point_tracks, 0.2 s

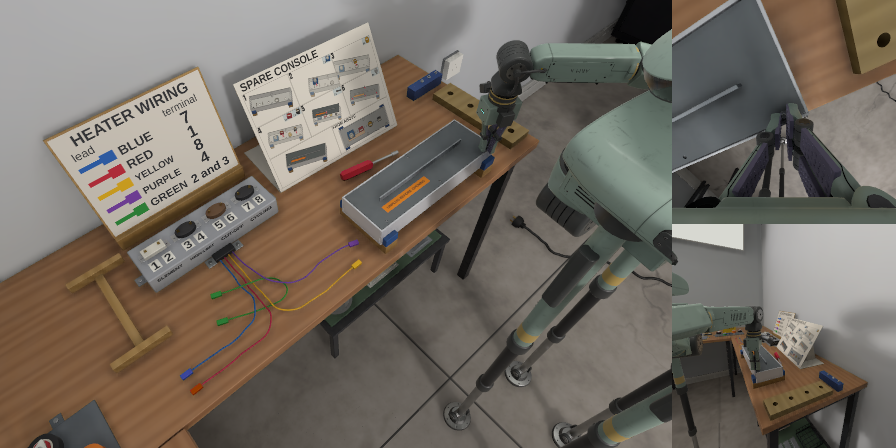R 391 -207 1196, 2 58 81, 97 -22 14, 5. Base. Camera 960, -2 -59 -81
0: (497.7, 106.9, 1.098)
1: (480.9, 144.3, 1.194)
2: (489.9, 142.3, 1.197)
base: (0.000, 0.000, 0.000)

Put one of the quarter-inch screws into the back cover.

0: (496.4, 107.0, 1.100)
1: (480.1, 142.9, 1.198)
2: (488.0, 144.3, 1.195)
